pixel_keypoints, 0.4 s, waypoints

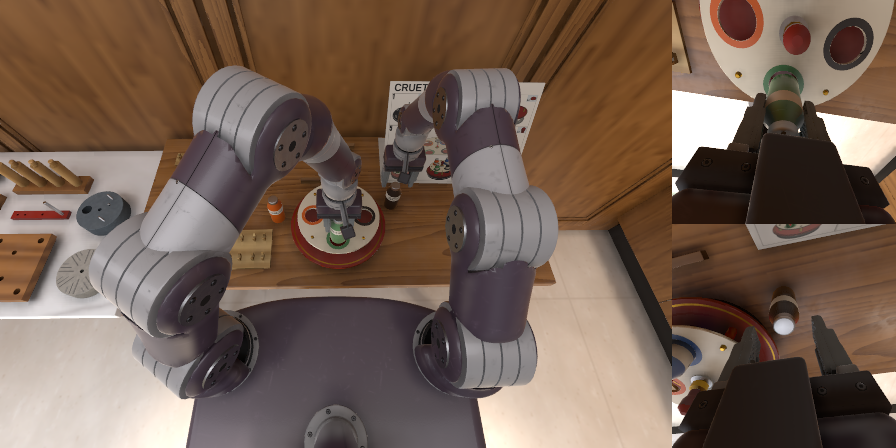R 170 -120 867, 0 46 89, 100 0 0, 62. L 7 3 758, 0 48 88, 100 0 0, 41. Base. Head 0 62. Camera 836, 0 -47 -88

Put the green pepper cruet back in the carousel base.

R568392500545434500574434500 L502464512512503511491503510 B500499500
